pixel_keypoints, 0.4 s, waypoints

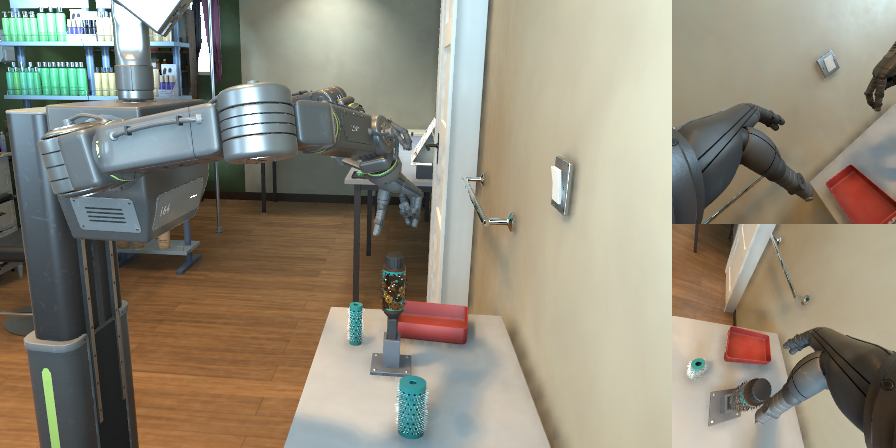R 112 3 1106, -2 96 28, 72 -18 67, 81, tips 13 -11 103, 20 89 104, 5 90 105, -9 34 55, -18 32 50. L 118 -159 1332, 32 94 -10, -85 34 41, 81, tips 13 11 103, 20 -89 104, 5 -89 105, -8 -34 56, -18 -33 50. Base. Camera 573, 1 -97 -25

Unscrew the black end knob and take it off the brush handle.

R563407494543509492577495492t500500500i500500500m500500500r500500500l500500500 L533323500t500500500m500500500r500500500l500500500 B500500500
